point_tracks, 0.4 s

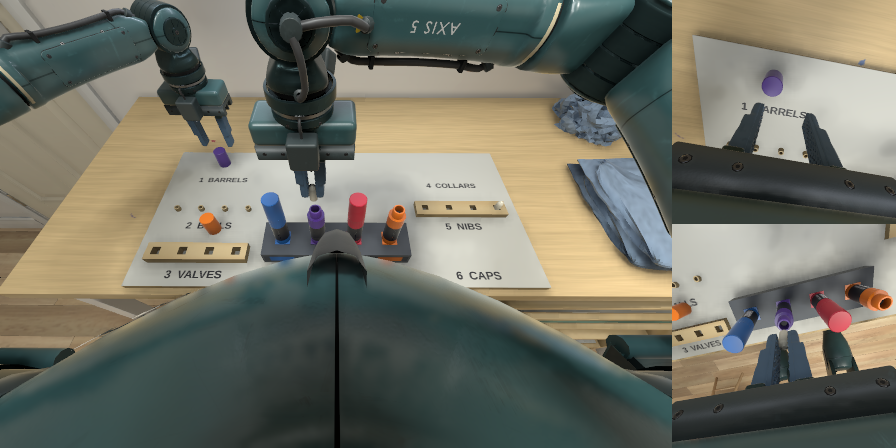R -34 -53 372, 0 54 84, 100 0 -1, 11. L -261 -185 564, 1 54 84, 100 4 -4, 46. Base. Head 0 57. Camera 477, 0 -54 -84
0: (302.3, 110.7, 0.271)
1: (300.8, 186.2, 0.372)
2: (322.0, 186.3, 0.372)
10: (189.2, 83.9, 0.463)
11: (230.5, 138.9, 0.563)
12: (201.0, 138.0, 0.566)
base: (0.000, 0.000, 0.000)
head: (0.002, 0.999)

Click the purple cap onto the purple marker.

0: (303.5, 118.3, 0.279)
1: (304.9, 190.1, 0.380)
2: (318.5, 190.1, 0.380)
10: (187.2, 89.2, 0.489)
11: (227.4, 140.0, 0.590)
12: (198.7, 140.3, 0.590)
